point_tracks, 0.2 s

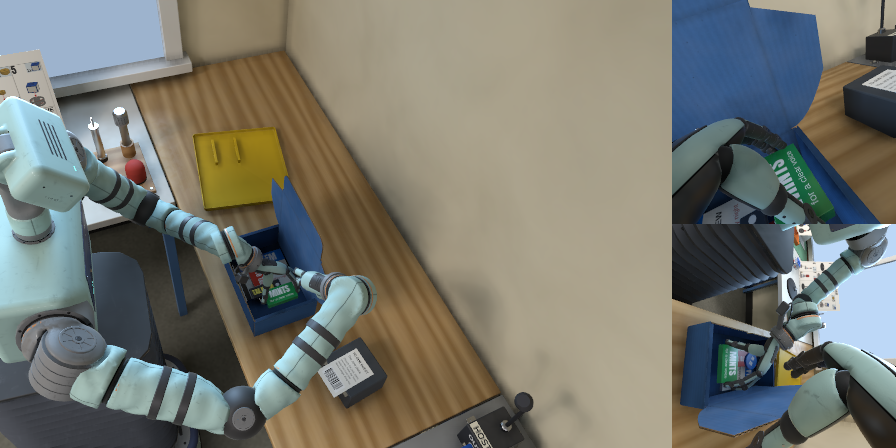R -39 141 1272, 12 21 97, -87 -45 20, 81, tips 13 -10 103, 18 89 104, 3 90 105. L -138 177 1456, 13 86 49, -90 31 -31, 77, tips 13 8 104, 18 -81 105, 4 -82 105. Base. Camera 1376, 12 -59 -80
0: (308.6, 280.6, 1.156)
1: (337.2, 297.4, 1.262)
2: (297.7, 276.1, 1.282)
3: (0.013, -0.010, 0.103)
4: (0.018, 0.089, 0.104)
5: (0.003, 0.090, 0.105)
10: (271.6, 253.1, 1.398)
11: (262.3, 299.6, 1.441)
12: (298.0, 286.4, 1.471)
13: (0.013, 0.008, 0.104)
14: (0.018, -0.081, 0.105)
15: (0.004, -0.082, 0.105)
base: (0.000, 0.000, 0.000)

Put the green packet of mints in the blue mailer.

0: (308.6, 280.5, 1.156)
1: (337.2, 297.3, 1.262)
2: (297.7, 276.1, 1.283)
10: (272.4, 258.9, 1.420)
11: (266.0, 303.5, 1.465)
12: (295.8, 292.4, 1.490)
13: (0.013, -0.005, 0.107)
14: (0.018, -0.072, 0.106)
15: (0.003, -0.076, 0.105)
